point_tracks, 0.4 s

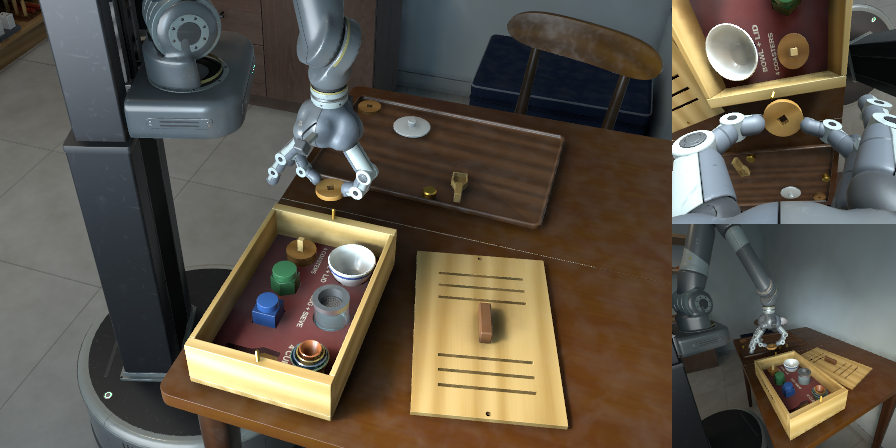R -10 -67 1323, 1 77 64, -85 -33 40, 44, tips 0 -36 159, 30 103 172, 0 31 161, -30 108 170. Base. Camera 936, 1 -77 -64
0: (328.8, 127.6, 1.246)
1: (345.1, 190.9, 1.310)
2: (314.3, 179.6, 1.336)
3: (0.000, -0.036, 0.159)
4: (0.030, 0.103, 0.172)
5: (0.000, 0.031, 0.161)
6: (-0.030, 0.108, 0.170)
base: (0.000, 0.000, 0.000)

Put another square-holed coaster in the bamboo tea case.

0: (300.8, 154.5, 1.217)
1: (311.0, 219.4, 1.278)
2: (294.2, 205.3, 1.308)
3: (0.000, -0.027, 0.155)
4: (0.030, 0.097, 0.176)
5: (0.000, 0.015, 0.154)
6: (-0.030, 0.099, 0.174)
